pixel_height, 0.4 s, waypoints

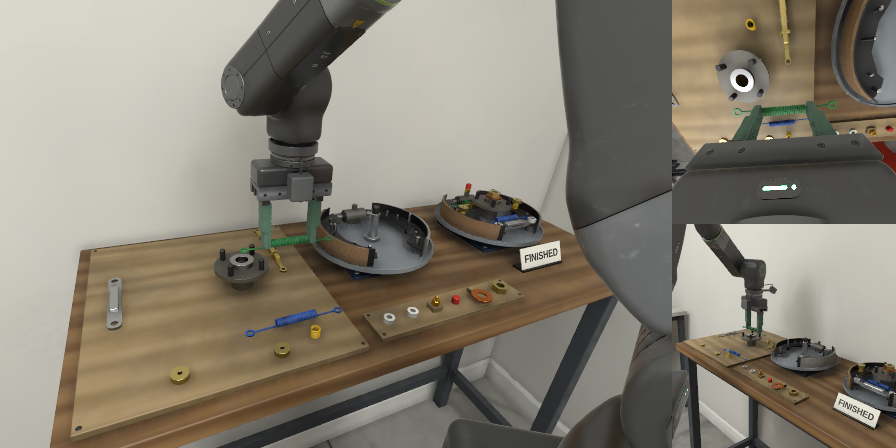R -48 286 536, 0 100 0, 91 1 43, 63. Base. Camera 386, 4 43 90, 100 -9 0

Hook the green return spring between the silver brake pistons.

R330197129501499499490 B500500500
